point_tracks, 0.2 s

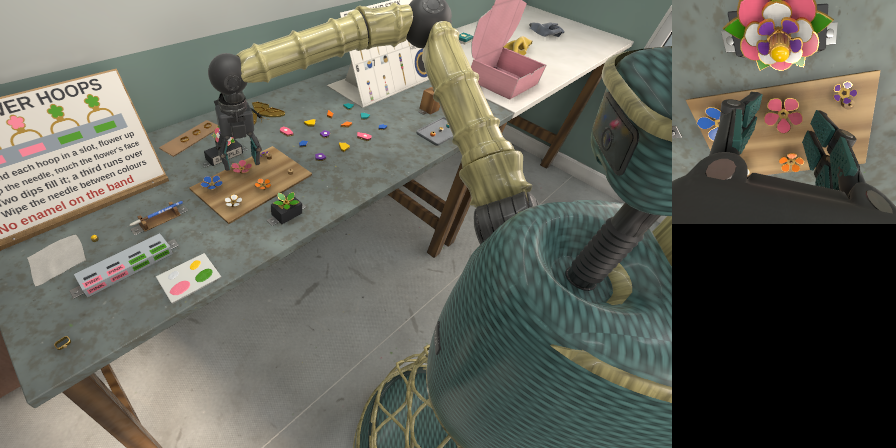R -253 -176 1039, -7 68 73, 93 -22 29, 66. Base. Camera 706, 7 -69 -72
0: (233.9, 117.1, 0.951)
1: (223.0, 159.6, 1.026)
2: (255.4, 154.0, 1.051)
base: (0.000, 0.000, 0.000)

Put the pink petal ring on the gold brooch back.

0: (234.2, 119.3, 0.956)
1: (223.3, 161.5, 1.032)
2: (255.6, 155.8, 1.057)
